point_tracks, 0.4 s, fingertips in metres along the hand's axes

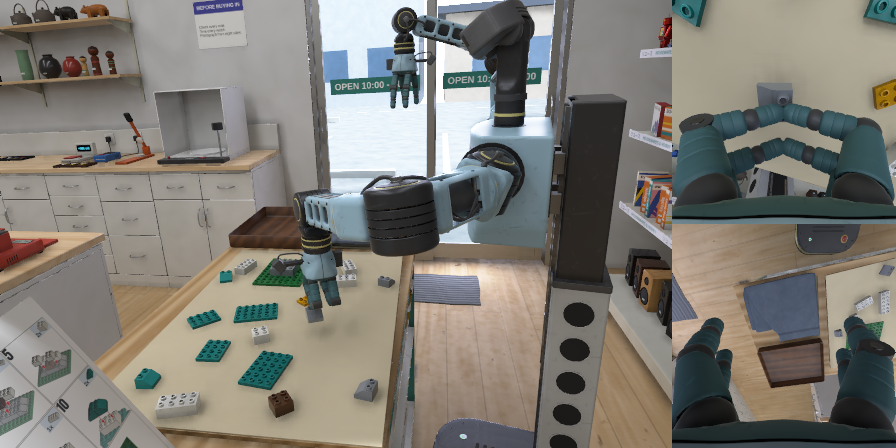R 205 -362 1356, 6 95 31, -39 31 -87, 112, tips 19 -66 131, 19 66 131, -19 66 131, -19 -66 131. L -29 177 947, 6 95 30, -25 -28 93, 0, tips 19 6 109, 19 -8 109, -19 -6 108, -19 5 108. Base. Camera 518, -6 -95 -31
0: (403.6, 58.0, 1.319)
1: (409.5, 99.2, 1.413)
2: (398.2, 102.7, 1.299)
3 thumb: (0.019, -0.066, 0.131)
4 index: (0.019, 0.066, 0.131)
5 middle: (-0.019, 0.066, 0.131)
6 ring: (-0.019, -0.066, 0.131)
10: (316.7, 254.6, 0.910)
11: (320.0, 306.4, 0.956)
12: (322.2, 310.8, 0.937)
13 thumb: (0.019, 0.006, 0.109)
14 index: (0.019, -0.008, 0.109)
15 middle: (-0.019, -0.006, 0.108)
16 ring: (-0.019, 0.005, 0.108)
base: (0.000, 0.000, 0.000)

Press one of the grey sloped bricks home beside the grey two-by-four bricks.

0: (403.7, 58.0, 1.319)
1: (409.7, 99.3, 1.414)
2: (398.3, 102.7, 1.299)
10: (300.0, 230.6, 1.025)
11: (304.3, 277.5, 1.072)
12: (304.0, 281.1, 1.053)
13 thumb: (0.019, 0.001, 0.105)
14 index: (0.019, -0.001, 0.103)
15 middle: (-0.019, 0.001, 0.103)
16 ring: (-0.019, -0.002, 0.103)
